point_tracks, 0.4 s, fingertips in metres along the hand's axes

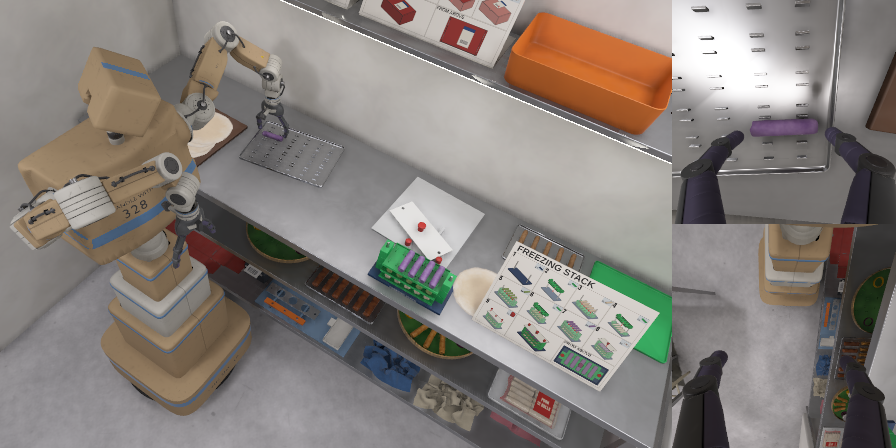R -397 62 1409, -9 62 78, 53 -63 57, 126, tips 0 -74 146, 0 74 147. L -256 -378 2030, -9 62 78, -92 -35 17, 95, tips 0 56 146, 0 -55 147. Base. Camera 1414, 9 -62 -78
0: (188.2, 218.2, 1.316)
1: (175.4, 262.5, 1.368)
2: (211.4, 228.5, 1.450)
3 thumb: (0.000, -0.074, 0.146)
4 index: (0.000, 0.074, 0.147)
10: (271.6, 105.7, 1.937)
11: (259.0, 125.1, 2.040)
12: (284.5, 134.1, 2.020)
13 thumb: (0.000, 0.056, 0.146)
14 index: (0.000, -0.055, 0.147)
base: (0.000, 0.000, 0.000)

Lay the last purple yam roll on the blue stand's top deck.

0: (188.3, 218.1, 1.316)
1: (175.4, 262.5, 1.368)
2: (211.4, 228.5, 1.450)
10: (271.5, 109.4, 1.951)
11: (259.0, 128.4, 2.054)
12: (284.5, 137.4, 2.034)
13 thumb: (0.000, 0.057, 0.146)
14 index: (0.000, -0.055, 0.146)
